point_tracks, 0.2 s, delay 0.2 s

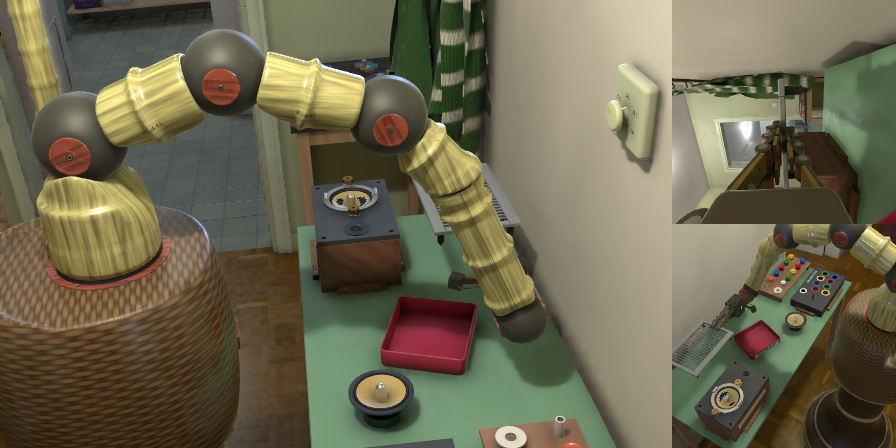R 264 5 1533, -11 -52 85, 6 85 53, 7. Base. Camera 956, -7 -86 -50
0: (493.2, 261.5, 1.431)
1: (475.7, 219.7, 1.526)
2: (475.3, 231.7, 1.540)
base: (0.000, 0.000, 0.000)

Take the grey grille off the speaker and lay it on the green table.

0: (509.7, 291.7, 1.453)
1: (492.0, 250.4, 1.550)
2: (491.6, 259.0, 1.560)
